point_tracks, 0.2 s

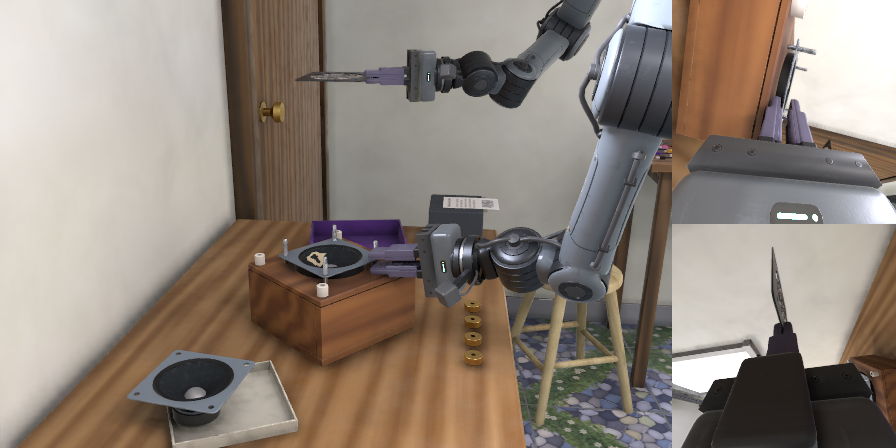R 68 -285 1319, -100 4 -6, 2 94 33, 1. L 65 55 1015, -88 3 48, -17 -95 -25, 12. Base. Camera 508, -2 -94 -33
0: (431.5, 74.1, 1.326)
1: (370.1, 70.1, 1.316)
2: (370.1, 81.2, 1.322)
10: (456.7, 259.3, 0.957)
11: (377.3, 249.4, 1.010)
12: (380.6, 269.8, 1.019)
base: (0.000, 0.000, 0.000)

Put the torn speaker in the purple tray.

0: (431.3, 74.1, 1.326)
1: (370.0, 70.1, 1.316)
2: (370.0, 80.8, 1.322)
10: (453.0, 260.4, 0.961)
11: (374.0, 248.7, 1.013)
12: (376.8, 269.1, 1.021)
